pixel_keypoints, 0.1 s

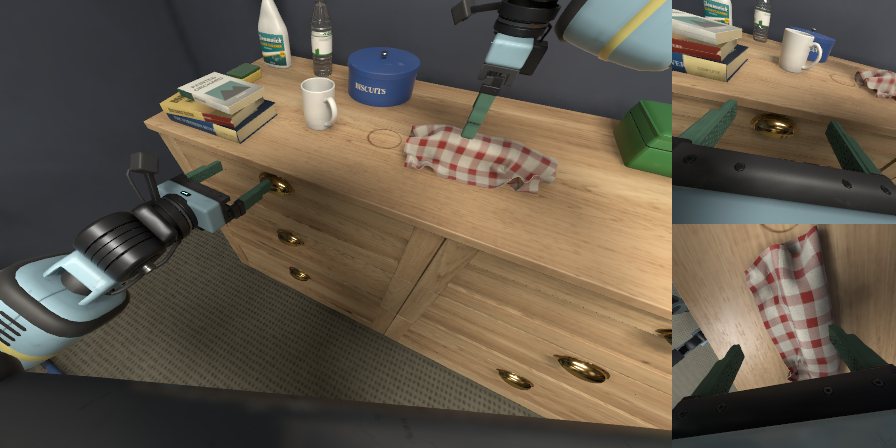R 251 -195 431, -2 61 79, 48 -69 54, 105. L -185 -90 459, 45 -57 68, 89 36 -28, 110. Base. Head 4 53. Camera 1200, 0 -61 -79

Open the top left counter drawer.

R684219523637364520648319517 L360504582433463557383432551 E500500
